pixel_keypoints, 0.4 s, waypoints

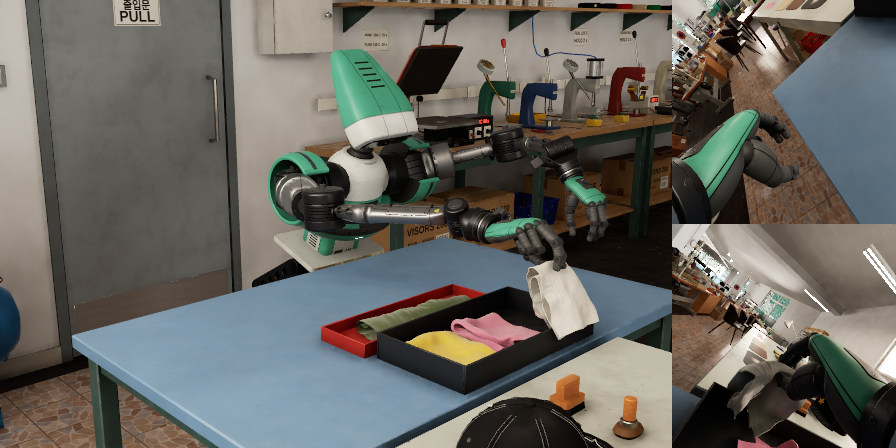R 399 79 1421, 49 80 -36, 45 -58 -68, 1, tips 15 43 122, 23 59 124, 6 58 124, -10 43 56, -22 42 51. L 602 22 1891, 0 97 23, -56 -19 80, 42, tips 15 -18 125, 24 -75 126, 6 -76 126, -10 -40 66, -21 -39 60. Base. Camera 555, -1 -97 -23

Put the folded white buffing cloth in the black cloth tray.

R657515532680601543685597546t501507497i499495499m500496498r500500500l500500500 L747440500t500500500i500500500m500500500r500500500l500500500 B500500500
